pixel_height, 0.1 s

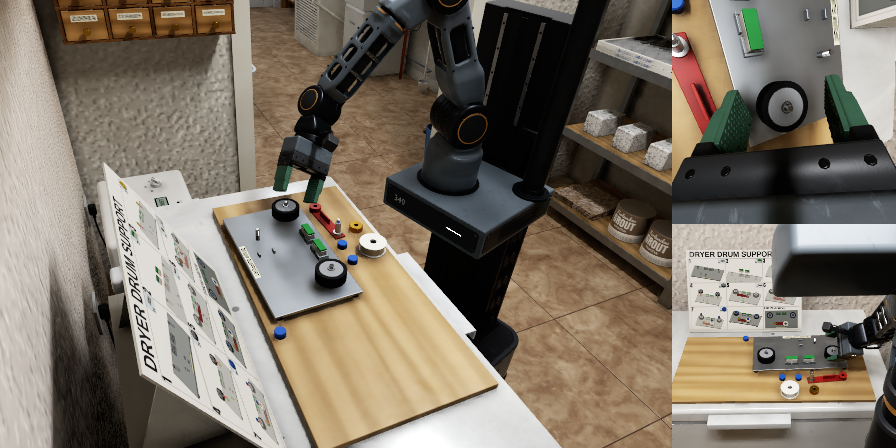R -49 563 902, -21 72 -66, -77 -54 -35, 69. Camera 657, 3 58 81, 100 -6 0

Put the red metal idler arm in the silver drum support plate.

R300191093515459524460
